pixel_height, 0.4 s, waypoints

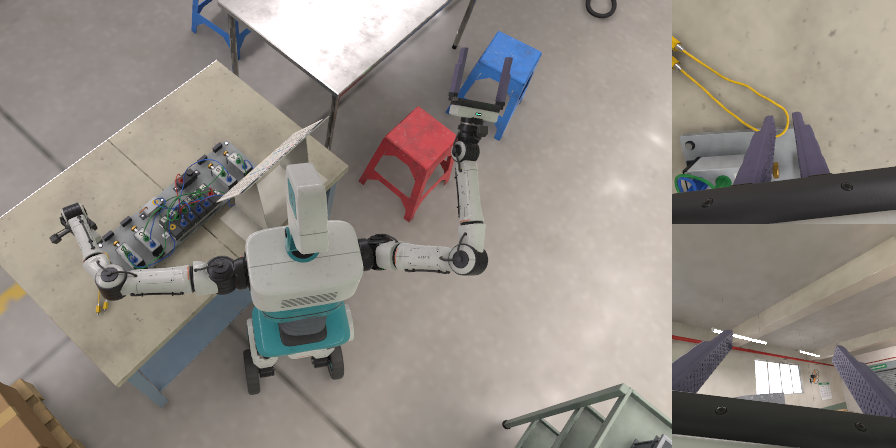R 525 1133 1066, 11 -62 77, 97 23 6, 128. L -666 1924 780, -5 100 -7, -79 0 61, 22. Base. Camera 1995, 9 90 43, 99 -10 0

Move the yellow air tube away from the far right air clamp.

R485056862 L095255016500499500500 B500500500
